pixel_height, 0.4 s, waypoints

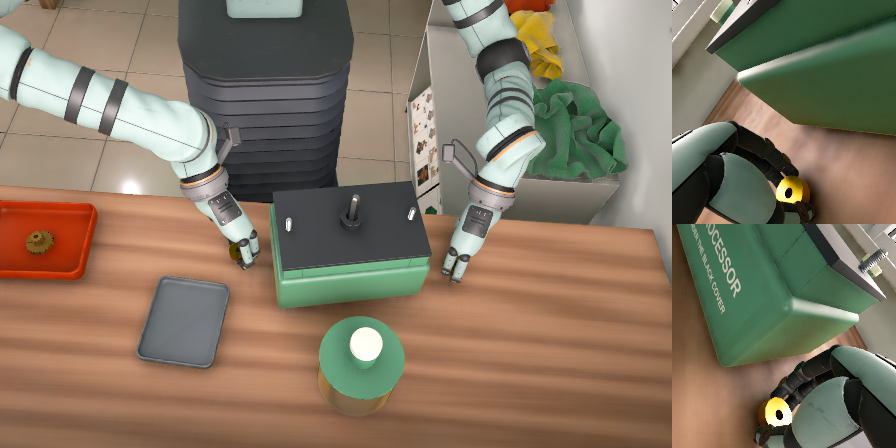R -82 776 447, 0 100 0, 63 0 -78, 23, tips 13 22 105, 18 57 106, 3 58 105. L 243 776 439, 1 100 0, 35 0 94, 22, tips 13 -22 105, 18 -55 105, 3 -57 105. Base. Camera 791, 7 84 54, 100 -8 0

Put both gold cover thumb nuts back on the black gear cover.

R239234056500500500485t500508498i500495499m500497499 L455247055500500500484t501491498i499504499m500505499 B500500500
